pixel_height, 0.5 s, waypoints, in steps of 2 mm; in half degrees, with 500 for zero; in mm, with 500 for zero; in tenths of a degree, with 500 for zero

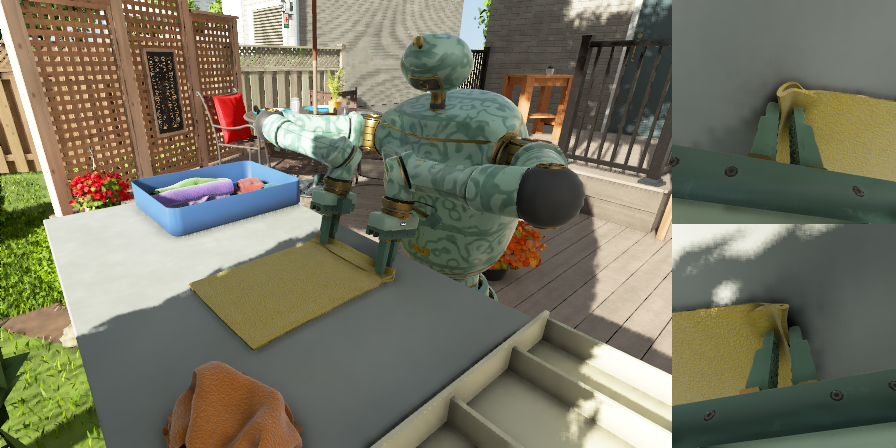R -19 414 882, -17 98 -13, 70 22 68, 13. L 106 415 736, -17 97 -15, -74 -22 -63, 12. Base. Camera 1232, 0 39 92, 100 -1 0

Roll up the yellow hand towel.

R326238408499500501495 L382267408500500500495 B500500500
